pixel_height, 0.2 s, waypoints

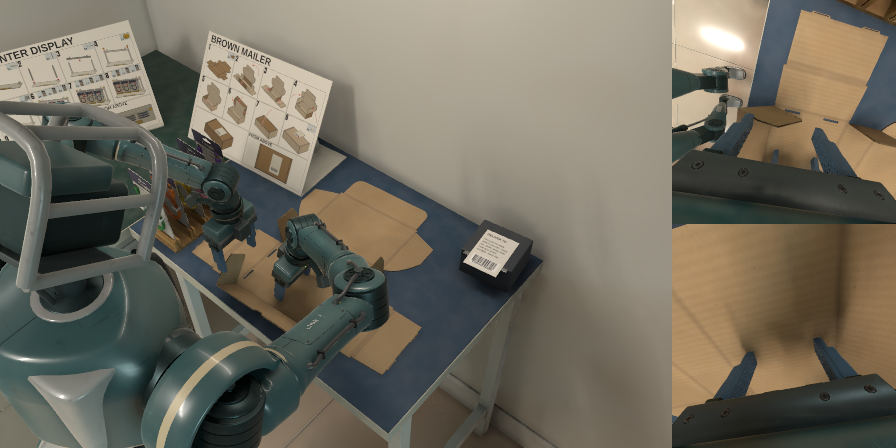R -145 1142 932, -21 96 17, -62 0 -78, 79. L -262 1070 958, 0 100 -1, 61 1 79, 81. Base. Camera 1158, -3 72 70, 100 4 0

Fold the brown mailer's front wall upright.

R291284008500500501501 L246244089502500499499 B500500500
